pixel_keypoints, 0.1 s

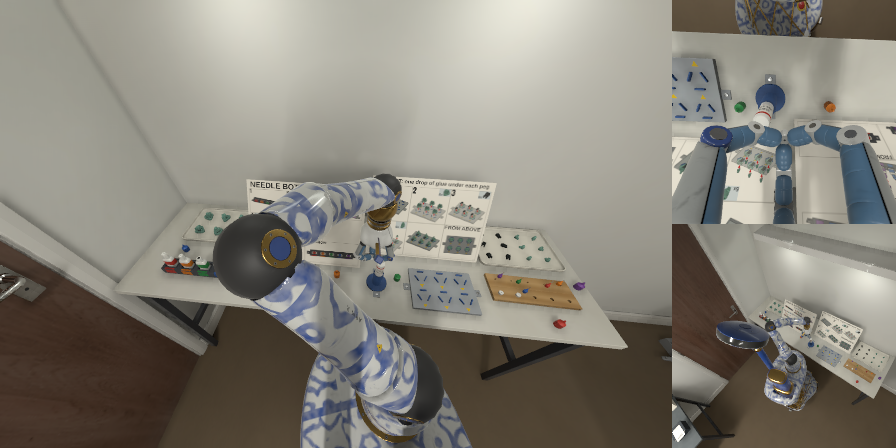R 109 99 678, 1 69 72, -83 -40 39, 8, tips 0 -12 132, 11 6 132, -11 6 133. Base. Camera 1507, 0 -69 -73

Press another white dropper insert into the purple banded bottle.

R515507512515548513510543507t500505496i492495494m508496494
